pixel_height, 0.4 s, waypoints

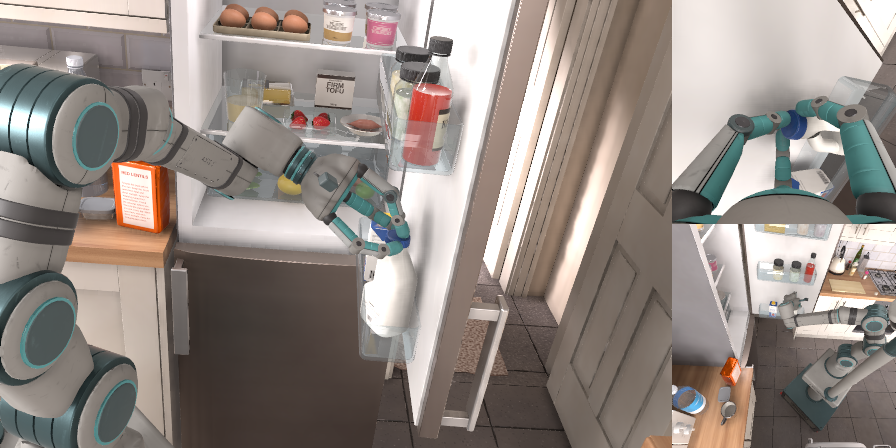R 153 481 853, 88 40 -26, -39 91 11, 21, tips 0 0 175, 26 14 177, -28 14 177. Camera 723, 5 49 87, 100 -10 0

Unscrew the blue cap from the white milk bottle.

R402231242500460501485t500516488i470486483m533488481
